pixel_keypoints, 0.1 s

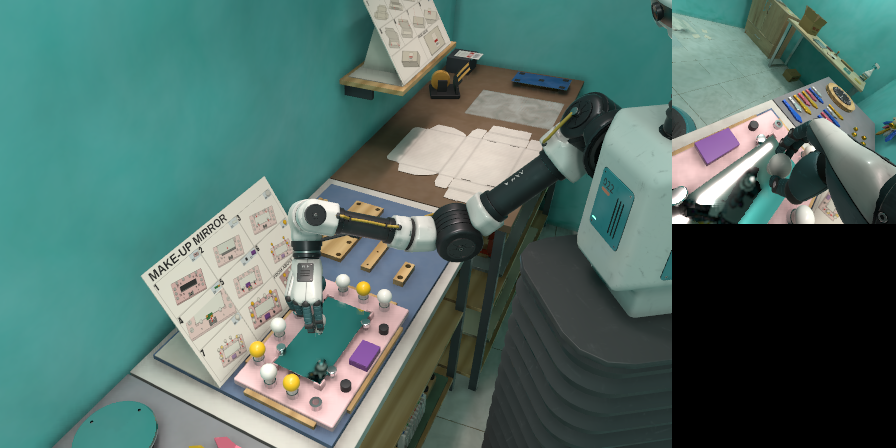R -39 204 1212, 10 81 57, -11 58 -81, 28, tips 15 23 124, 24 66 126, 6 67 126, -10 42 56, -22 41 51. Base. Camera 1024, -3 -80 -60

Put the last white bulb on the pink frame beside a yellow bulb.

R474610466480665465479682474t501514496i499492498m500493498r500500500l501499501 B500500500
